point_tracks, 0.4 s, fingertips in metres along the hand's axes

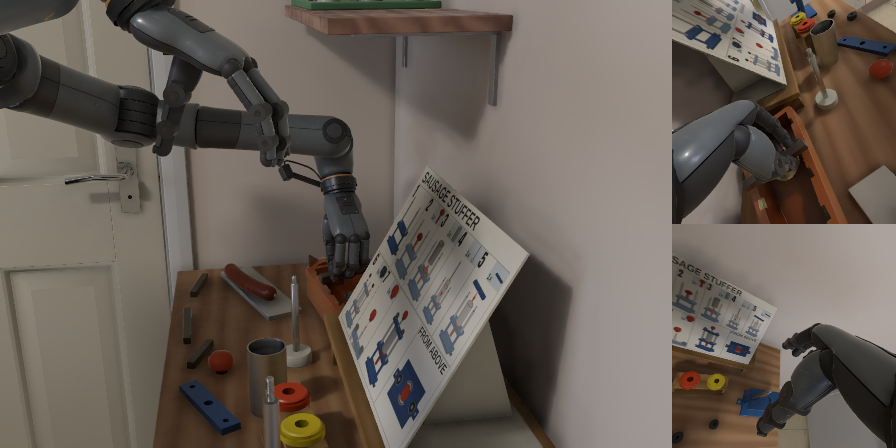R -113 -77 722, 1 95 31, 98 5 -20, 96, tips 17 -13 122, 29 106 123, 6 107 125, -18 107 121. L 1 82 1314, -10 91 39, -40 -40 83, 8, tips 16 -33 123, 25 -58 124, 6 -57 124, -13 -56 120. Base. Camera 588, -1 -95 -31
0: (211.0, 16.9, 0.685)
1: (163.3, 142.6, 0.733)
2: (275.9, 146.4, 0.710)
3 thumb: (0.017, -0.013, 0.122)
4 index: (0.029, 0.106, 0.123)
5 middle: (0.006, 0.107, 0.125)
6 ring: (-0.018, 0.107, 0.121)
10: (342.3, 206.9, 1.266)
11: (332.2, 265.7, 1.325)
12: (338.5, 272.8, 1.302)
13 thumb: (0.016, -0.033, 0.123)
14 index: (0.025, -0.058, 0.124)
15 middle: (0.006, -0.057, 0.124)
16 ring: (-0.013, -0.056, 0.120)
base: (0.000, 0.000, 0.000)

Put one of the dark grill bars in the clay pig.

0: (210.0, 16.6, 0.684)
1: (162.3, 142.3, 0.733)
2: (274.9, 146.2, 0.710)
10: (353.6, 212.6, 1.261)
11: (344.8, 271.9, 1.318)
12: (349.1, 277.2, 1.302)
13 thumb: (0.019, -0.048, 0.119)
14 index: (0.024, -0.050, 0.121)
15 middle: (0.006, -0.051, 0.123)
16 ring: (-0.013, -0.054, 0.120)
